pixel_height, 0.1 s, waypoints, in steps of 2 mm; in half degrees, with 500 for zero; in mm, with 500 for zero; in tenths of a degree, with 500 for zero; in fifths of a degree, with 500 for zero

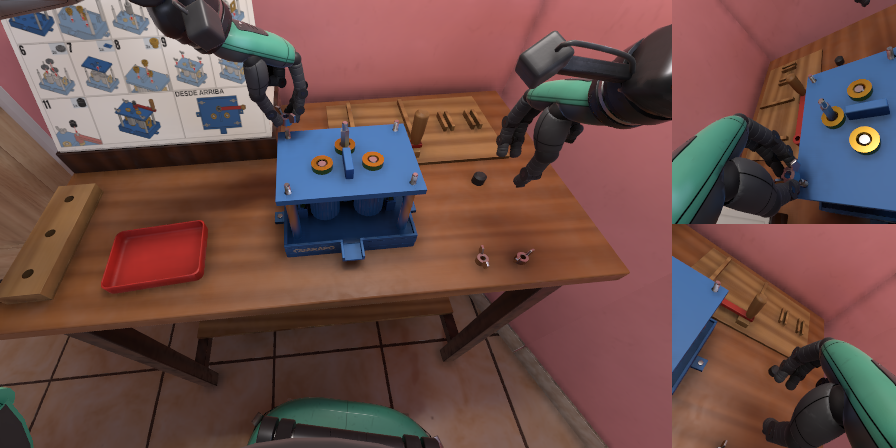R 232 274 294, -1 100 0, 7 0 100, 39, tips 15 20 125, 24 74 125, 6 74 125, -10 40 66, -21 39 60. L -83 268 397, 5 100 2, -81 5 -58, 9, tips 15 -35 124, 24 -60 126, 6 -59 125, -10 -42 56, -22 -42 51. Base. Head 6 46. Camera 1267, -1 81 58, 100 2 0

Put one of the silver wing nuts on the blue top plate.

R515162496500500500501t500500500i500499500m500501501r500500500l500500500 L282118497500500500491t501488496i499507498m500505498r500501501l500500500 B500500499 E502499
